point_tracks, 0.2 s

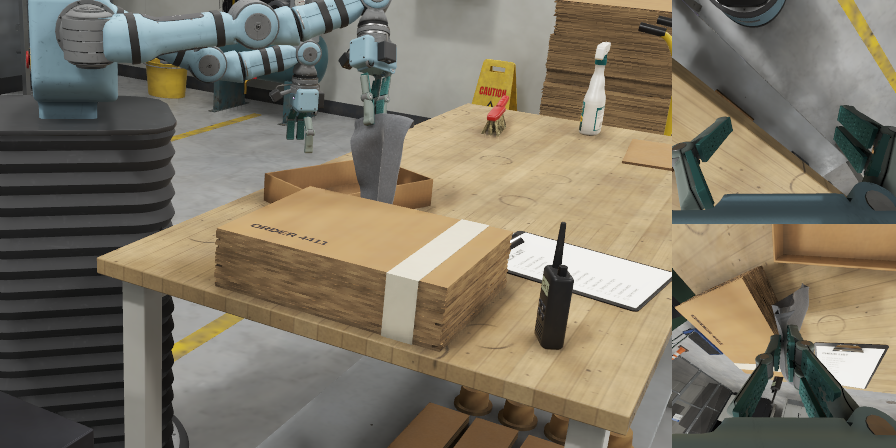R 69 -201 1694, -1 99 -14, 73 10 68, 7. L -85 -193 2222, -7 94 33, -28 -33 90, 120. Camera 588, 6 -94 -33
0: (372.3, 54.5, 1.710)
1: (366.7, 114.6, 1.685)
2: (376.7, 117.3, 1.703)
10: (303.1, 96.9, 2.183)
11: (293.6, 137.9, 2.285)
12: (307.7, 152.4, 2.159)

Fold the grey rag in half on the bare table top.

0: (378.7, 58.4, 1.705)
1: (376.3, 121.6, 1.699)
2: (385.3, 122.1, 1.715)
10: (303.4, 96.1, 2.182)
11: (293.9, 137.1, 2.284)
12: (308.0, 151.5, 2.158)
